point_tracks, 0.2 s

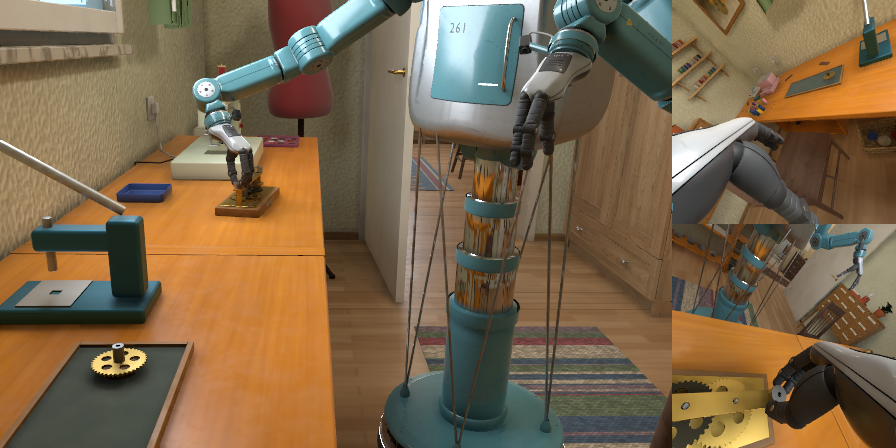R -234 -103 1460, -2 96 29, 68 22 -69, 21, tips 16 27 124, 24 63 126, 5 64 125. L 278 -100 842, -2 96 29, 60 -22 77, 96, tips 15 12 123, 21 -106 124, 4 -106 125. Base. Camera 413, 2 -96 -29
0: (236.9, 130.5, 1.425)
1: (233.3, 178.8, 1.474)
2: (242.9, 181.8, 1.445)
3: (0.016, 0.027, 0.124)
4: (0.024, 0.063, 0.126)
5: (0.005, 0.064, 0.125)
10: (544.7, 62.5, 0.807)
11: (547.6, 146.4, 0.886)
12: (519.1, 157.1, 0.797)
13: (0.015, 0.012, 0.123)
14: (0.021, -0.106, 0.124)
15: (0.004, -0.106, 0.125)
base: (0.000, 0.000, 0.000)

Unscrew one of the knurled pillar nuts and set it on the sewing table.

0: (236.2, 130.6, 1.424)
1: (233.3, 178.5, 1.476)
2: (241.3, 182.1, 1.442)
3: (0.015, 0.026, 0.124)
4: (0.024, 0.064, 0.126)
5: (0.005, 0.066, 0.125)
10: (544.7, 62.5, 0.807)
11: (547.5, 146.4, 0.887)
12: (519.0, 157.2, 0.797)
